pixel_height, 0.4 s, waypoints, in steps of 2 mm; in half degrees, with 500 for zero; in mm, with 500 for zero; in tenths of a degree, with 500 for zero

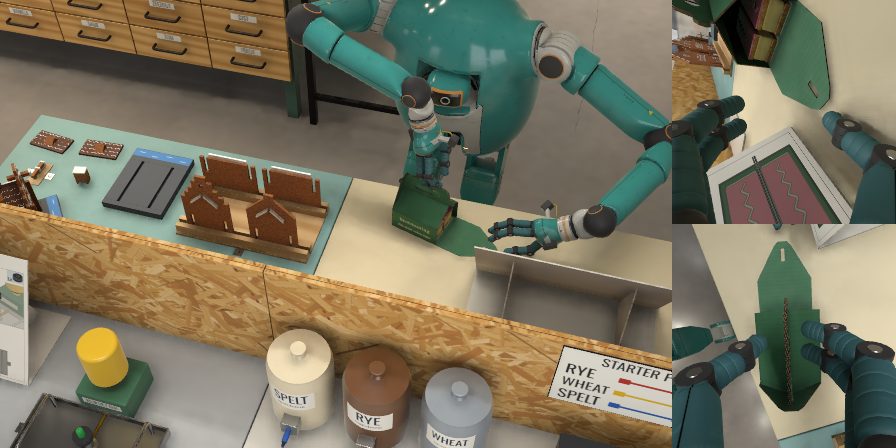R 200 1426 1376, 27 94 -18, -56 0 -83, 30, tips 0 -24 146, 12 23 146, -12 23 147. L 348 1546 1267, -85 50 17, 52 85 8, 69, tips 0 44 145, 12 -43 146, -12 -42 146. Base. Camera 2454, -2 76 65, 100 3 0

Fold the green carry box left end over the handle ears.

R438179506506499510485t500509500i500493500m500492500 L501242454500500500501t500500500i500500500m500500500
